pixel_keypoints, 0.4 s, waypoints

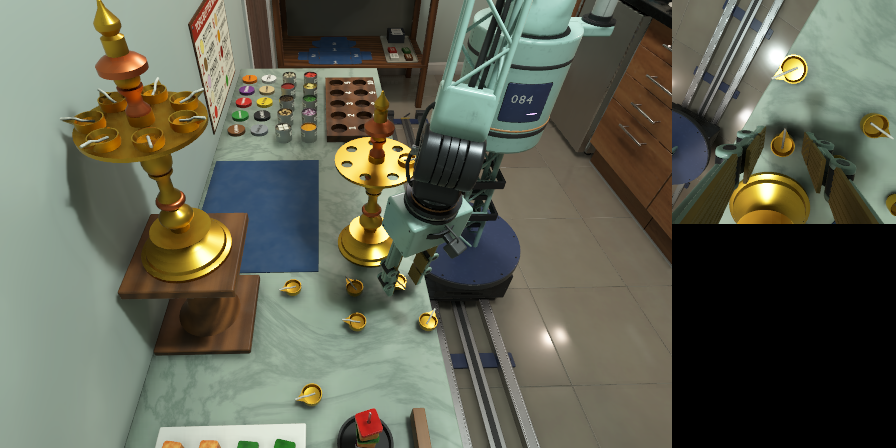R 138 113 860, -7 61 79, -90 31 -31, 56. Camera 726, 1 -71 -70

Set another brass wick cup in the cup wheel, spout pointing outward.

R578533509571578500558586515
